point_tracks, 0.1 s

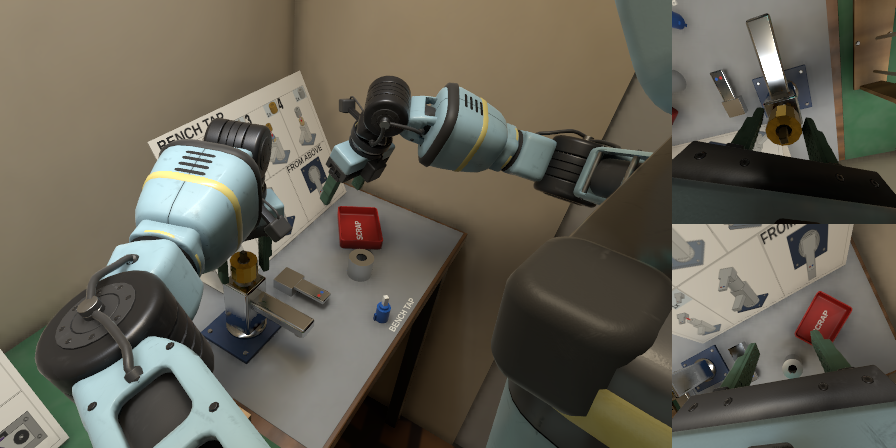R 12 -64 884, -32 56 76, 72 -38 58, 72. L -141 68 724, -9 78 62, -86 25 -44, 54. Base. Camera 654, 9 -78 -62
0: (365.3, 144.8, 0.792)
1: (323.4, 197.2, 0.857)
2: (358.8, 180.8, 0.910)
10: (240.1, 204.2, 0.650)
11: (219.5, 274.4, 0.708)
12: (265.5, 260.1, 0.740)
base: (0.000, 0.000, 0.000)

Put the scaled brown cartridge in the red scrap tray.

0: (365.3, 145.0, 0.792)
1: (323.4, 197.4, 0.857)
2: (358.8, 180.9, 0.910)
10: (240.8, 204.1, 0.650)
11: (233.0, 270.3, 0.717)
12: (254.2, 263.7, 0.732)
